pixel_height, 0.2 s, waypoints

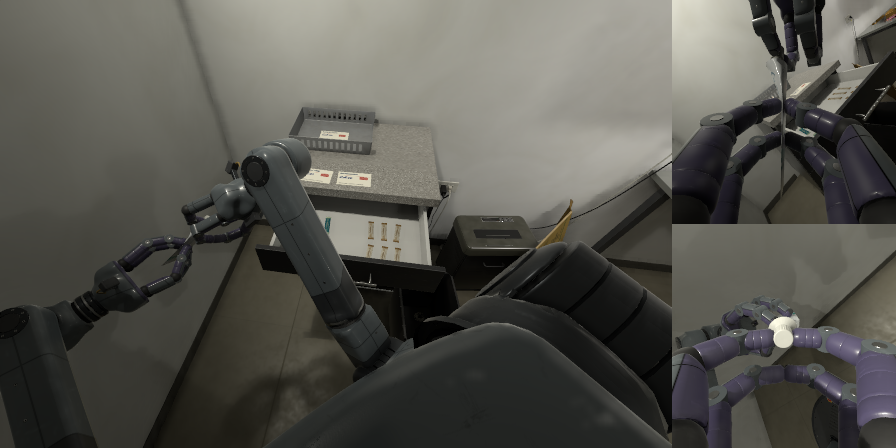R -289 476 391, -75 66 -10, 51 66 55, 12, tips 22 -16 154, 22 16 155, -22 7 154, -22 -7 154. L -360 527 384, 67 2 74, 61 56 -56, 0, tips 22 7 175, 22 -11 176, -22 -8 175, -22 8 175. Camera 812, 0 75 66, 100 0 0

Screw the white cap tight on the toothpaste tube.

R207231342500499500489t500499500i500501500m500501500r500499500 L183247290502501500500t500478488i500535479m500529484r500472485
